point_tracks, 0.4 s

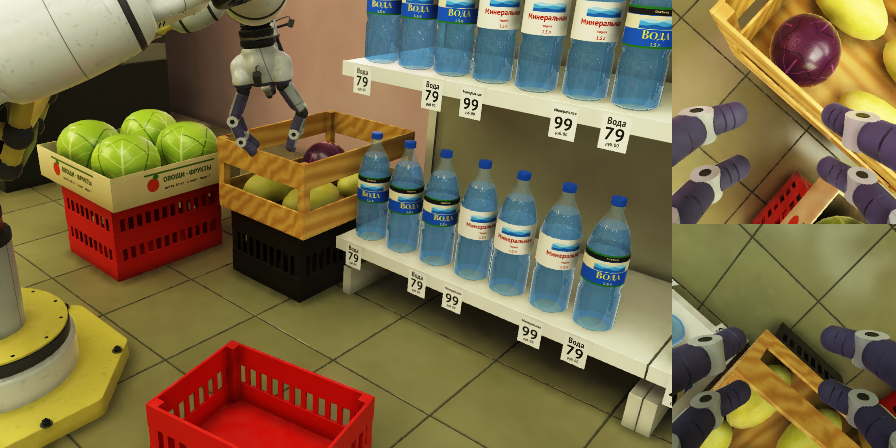R -162 -207 1647, 10 92 38, -100 10 2, 70, tips 29 -48 235, 29 48 234, -29 48 234, -29 -48 234. L -190 -453 2154, 29 91 30, -2 31 -95, 69, tips 29 48 234, 29 -47 235, -29 -47 235, -29 47 234. Camera 991, 3 -92 -40
0: (264.1, 93.6, 1.602)
1: (288.5, 139.2, 1.646)
2: (253.0, 142.8, 1.648)
3: (0.029, -0.048, 0.235)
4: (0.029, 0.048, 0.234)
5: (-0.029, 0.048, 0.234)
6: (-0.029, -0.048, 0.234)
10: (265.8, 49.7, 2.119)
11: (276.0, 87.3, 2.112)
12: (278.7, 84.2, 2.197)
13: (0.029, 0.048, 0.234)
14: (0.029, -0.047, 0.235)
15: (-0.029, -0.047, 0.235)
16: (-0.029, 0.047, 0.234)

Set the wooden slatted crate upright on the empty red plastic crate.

0: (260.5, 90.4, 1.635)
1: (286.0, 132.4, 1.695)
2: (252.2, 139.8, 1.677)
4: (0.029, 0.047, 0.235)
5: (-0.029, 0.047, 0.235)
6: (-0.029, -0.047, 0.235)
10: (298.3, 50.4, 2.111)
11: (299.3, 90.5, 2.119)
12: (306.6, 84.3, 2.199)
14: (0.029, -0.047, 0.234)
15: (-0.029, -0.047, 0.234)
16: (-0.029, 0.048, 0.234)
